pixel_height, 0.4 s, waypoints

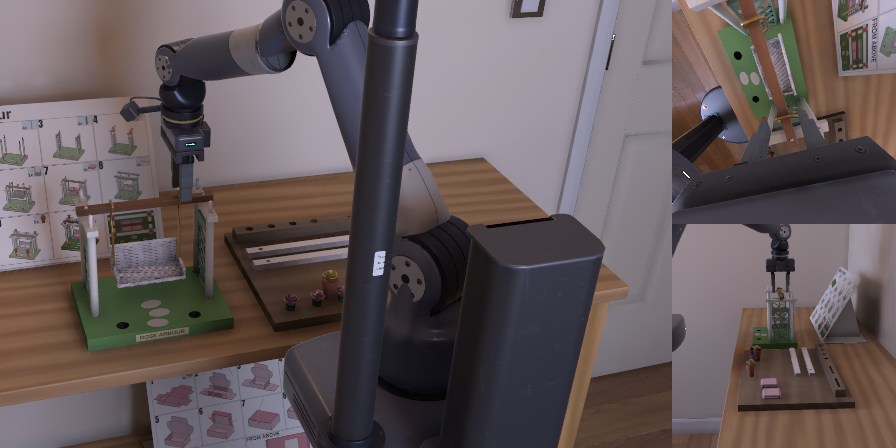R -203 794 1514, 0 100 0, -37 -1 93, 42. Base. Camera 1021, 4 49 87, 100 -8 0

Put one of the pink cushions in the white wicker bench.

R226180233497500506524 B500500500
